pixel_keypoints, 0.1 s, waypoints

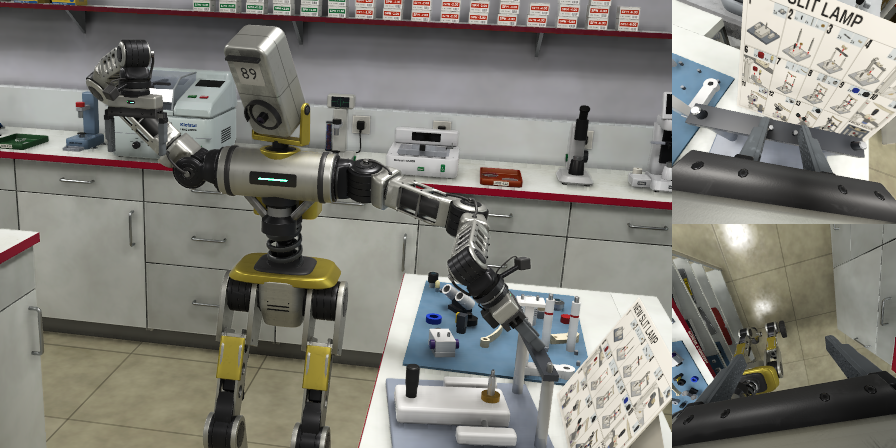R -448 -171 1828, -4 96 28, -98 -8 15, 110. L 395 229 1615, 68 71 20, -1 28 -96, 41. Base. Camera 846, 4 -96 -28

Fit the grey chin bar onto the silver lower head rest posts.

R300306500 L658610501700683498692662504 B499500500
